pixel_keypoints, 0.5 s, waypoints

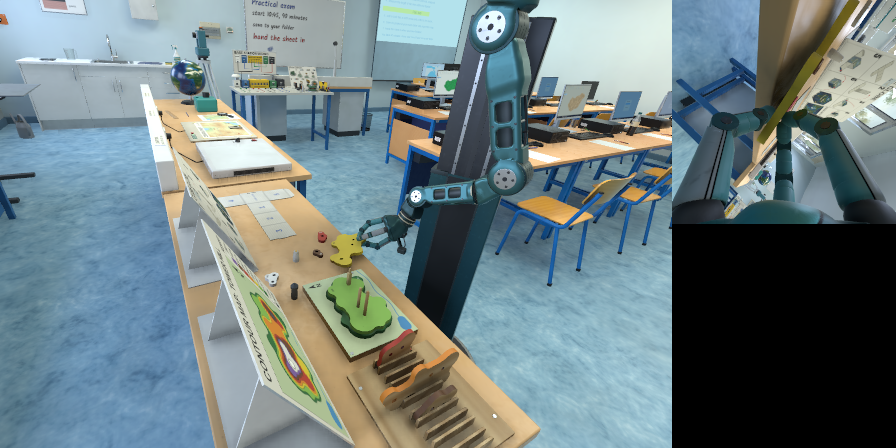R 83 47 1111, -93 32 20, -38 -82 -44, 4, tips 0 -20 153, 5 3 150, -5 3 147. Base. Camera 1407, 7 -87 -49

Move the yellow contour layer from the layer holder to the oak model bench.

R557508506526531509522519505t500520490i479488483m516491489 B500500500
